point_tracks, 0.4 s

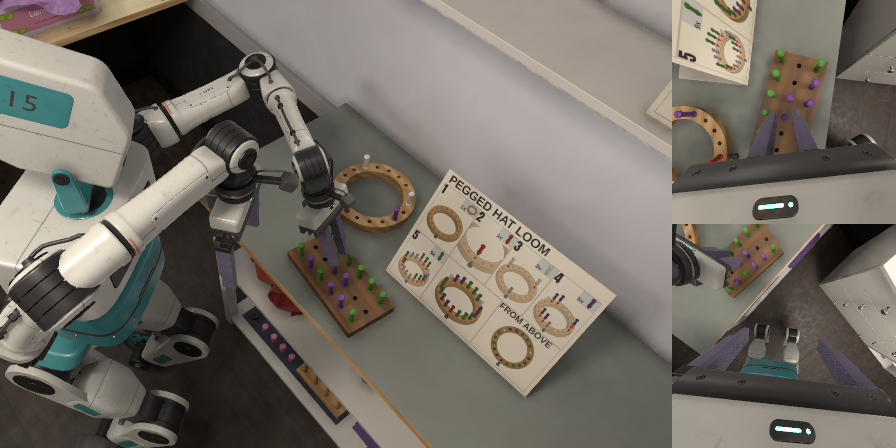R -170 47 1040, -8 61 79, -19 77 -61, 128. L 4 70 1318, 21 73 65, -54 64 -55, 27. Base. Camera 1178, 8 -61 -79
0: (236.6, 206.7, 0.945)
1: (252.1, 217.5, 1.085)
2: (228.0, 283.2, 0.995)
10: (325.2, 214.7, 1.241)
11: (331.3, 260.9, 1.306)
12: (342.5, 247.0, 1.331)
base: (0.000, 0.000, 0.000)

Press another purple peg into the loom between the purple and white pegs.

10: (324.4, 223.3, 1.265)
11: (330.3, 268.2, 1.329)
12: (341.4, 254.5, 1.355)
